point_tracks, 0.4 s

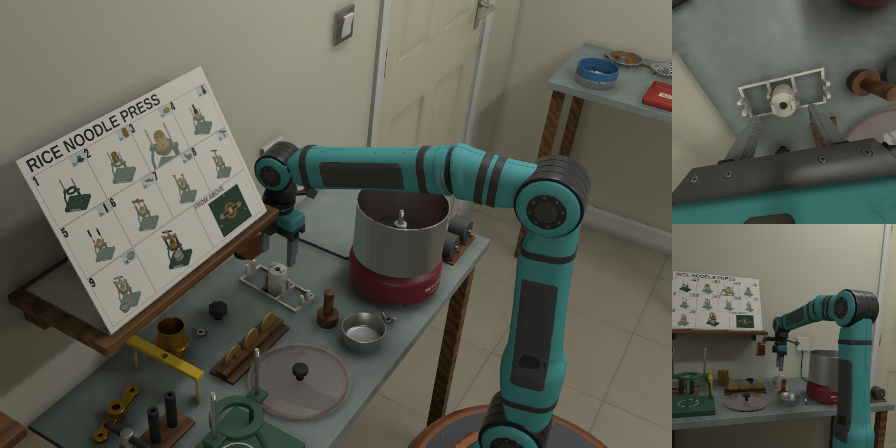R -128 64 1766, -6 81 58, 79 39 -47, 66. Camera 1189, 6 -81 -58
0: (277.9, 207.2, 1.697)
1: (262.4, 244.4, 1.786)
2: (291.8, 260.2, 1.746)

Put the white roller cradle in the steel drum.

0: (277.6, 219.0, 1.717)
1: (262.2, 255.1, 1.806)
2: (291.3, 271.0, 1.766)
